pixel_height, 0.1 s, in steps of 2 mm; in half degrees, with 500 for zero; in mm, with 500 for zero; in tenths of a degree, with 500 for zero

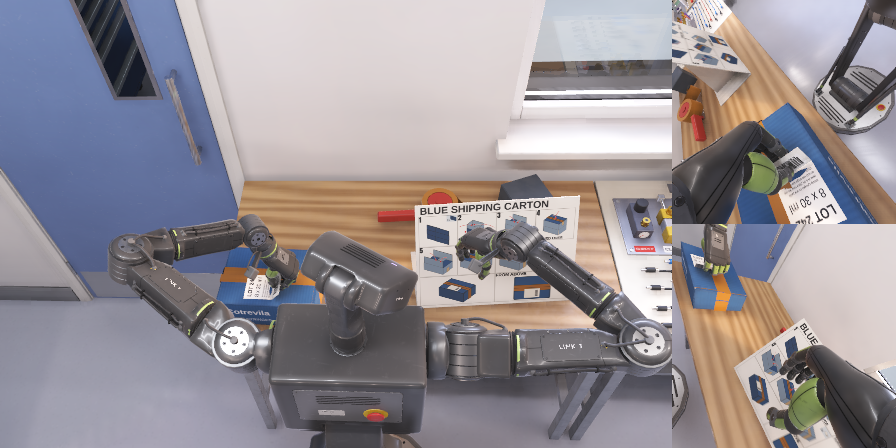R 238 1243 833, 0 100 -1, -52 1 85, 50, tips 15 14 124, 21 80 126, 4 79 126, -12 80 122, -28 82 109. L -253 1390 892, -34 94 3, -94 -35 7, 0, tips 15 -39 124, 22 -51 126, 4 -52 124, -12 -49 121, -27 -58 109. Base. Camera 2331, -5 79 62, 100 7 0

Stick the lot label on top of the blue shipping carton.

R471264544t500500500m500500500r500500500l500500499 L275284472500500500509t500508500i500490500m499491500r500491500l499492500 B500500500
